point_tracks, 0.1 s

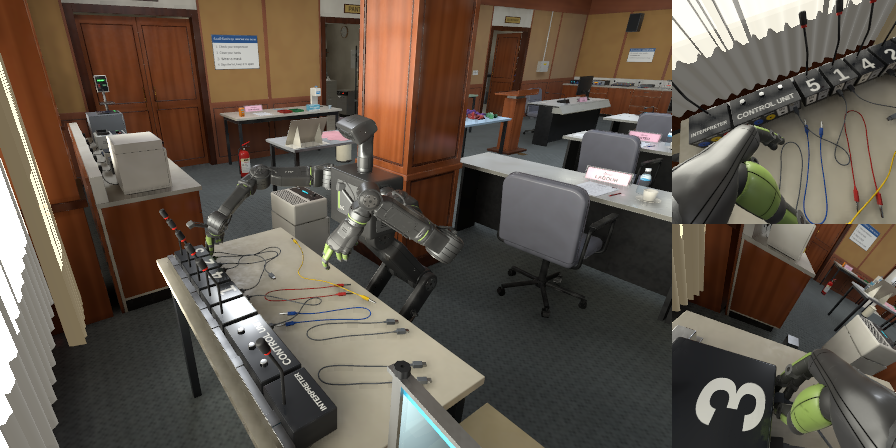R -551 121 1706, -16 91 38, -32 -42 85, 7, tips 12 37 124, 27 58 127, 6 59 126, -10 43 56, -22 41 51. L 15 90 1188, 7 61 79, 77 -54 35, 96, tips 15 12 123, 23 -106 124, 6 -106 125, -10 -40 66, -21 -39 60. Base. Camera 1642, 0 -91 -40
0: (210.6, 225.9, 1.659)
1: (209.7, 252.1, 1.694)
2: (209.4, 249.2, 1.717)
3: (0.012, 0.037, 0.124)
4: (0.027, 0.058, 0.127)
5: (0.006, 0.059, 0.126)
6: (-0.010, 0.043, 0.056)
7: (-0.022, 0.041, 0.051)
10: (337.2, 229.1, 1.093)
11: (354.0, 241.8, 1.208)
12: (325.1, 263.4, 1.167)
13: (0.015, 0.012, 0.123)
14: (0.023, -0.106, 0.124)
15: (0.006, -0.106, 0.125)
16: (-0.010, -0.040, 0.066)
17: (-0.021, -0.039, 0.060)
base: (0.000, 0.000, 0.000)

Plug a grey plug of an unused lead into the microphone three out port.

0: (209.2, 226.6, 1.653)
1: (207.7, 252.8, 1.687)
2: (207.4, 250.7, 1.704)
3: (0.019, 0.069, 0.109)
4: (0.020, 0.037, 0.118)
5: (0.005, 0.038, 0.116)
7: (-0.021, 0.041, 0.052)
10: (336.6, 229.7, 1.091)
11: (353.5, 242.3, 1.207)
12: (324.6, 263.9, 1.166)
15: (0.005, -0.106, 0.125)
